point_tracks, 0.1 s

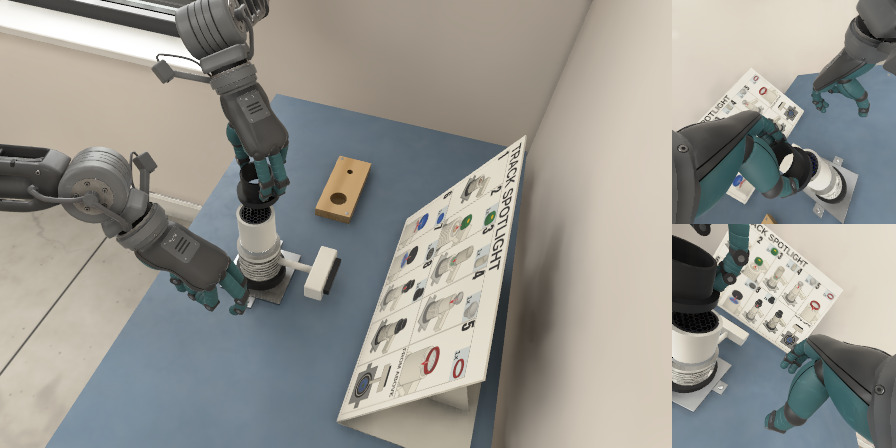R -178 98 755, -4 65 76, 94 27 -19, 70, tips 15 4 124, 24 89 125, 6 89 125, -10 40 66. L -118 -66 802, -4 64 77, -64 -61 47, 42, tips 15 -18 124, 24 -76 125, 6 -76 125, -10 -42 56. Base. Camera 788, 4 -65 -76
0: (194.5, 239.3, 0.664)
1: (180.0, 283.1, 0.764)
2: (237.6, 302.0, 0.747)
3: (0.015, 0.004, 0.124)
4: (0.024, 0.089, 0.125)
5: (0.006, 0.089, 0.125)
6: (-0.010, 0.040, 0.066)
10: (250.1, 114.8, 0.710)
11: (244.7, 167.0, 0.817)
12: (268.3, 190.7, 0.787)
13: (0.015, -0.018, 0.124)
14: (0.024, -0.076, 0.125)
15: (0.006, -0.076, 0.125)
16: (-0.010, -0.042, 0.056)
base: (0.000, 0.000, 0.000)

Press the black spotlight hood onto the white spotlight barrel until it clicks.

3: (0.015, 0.003, 0.124)
10: (248.8, 120.9, 0.711)
11: (245.9, 175.4, 0.814)
12: (263.8, 193.5, 0.791)
13: (0.016, -0.039, 0.119)
14: (0.023, -0.065, 0.123)
15: (0.006, -0.065, 0.122)
16: (-0.010, -0.042, 0.057)
